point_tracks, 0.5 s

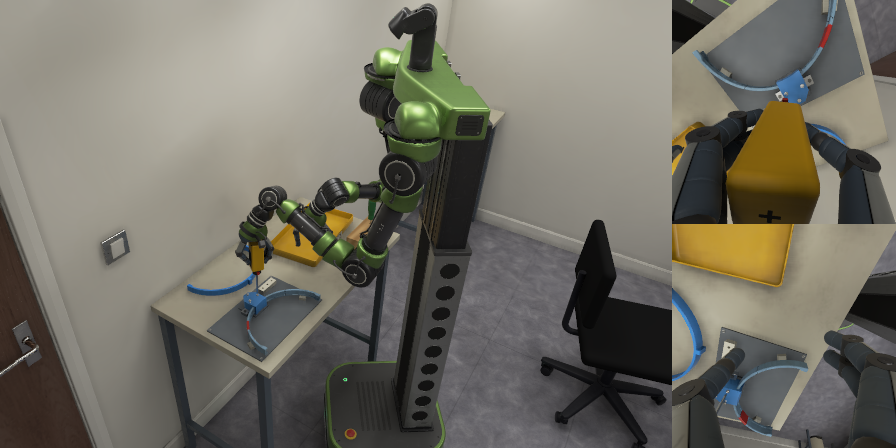R -82 72 1865, -4 82 56, 99 10 -8, 87, tips 0 -53 146, 12 52 146, -12 52 146. L -263 116 1717, -2 81 59, -92 21 -33, 35, tips 0 24 143, 12 -28 146, -12 -28 146. Base. Camera 2132, 4 -82 -57
0: (312.5, 215.2, 1.797)
1: (297.0, 241.7, 1.869)
2: (326.9, 245.0, 1.861)
3: (0.000, -0.053, 0.146)
4: (0.012, 0.052, 0.146)
5: (-0.012, 0.052, 0.146)
10: (252.0, 229.0, 1.647)
11: (246.5, 260.4, 1.708)
12: (262.7, 256.5, 1.726)
13: (0.000, 0.024, 0.143)
14: (0.012, -0.028, 0.146)
15: (-0.012, -0.028, 0.146)
base: (0.000, 0.000, 0.000)

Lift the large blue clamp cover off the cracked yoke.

0: (312.7, 215.2, 1.797)
1: (297.1, 241.7, 1.869)
2: (327.0, 245.0, 1.861)
10: (252.7, 232.8, 1.656)
11: (249.4, 263.5, 1.720)
12: (261.1, 260.6, 1.733)
13: (0.000, -0.014, 0.123)
14: (0.012, 0.006, 0.133)
15: (-0.012, 0.006, 0.133)
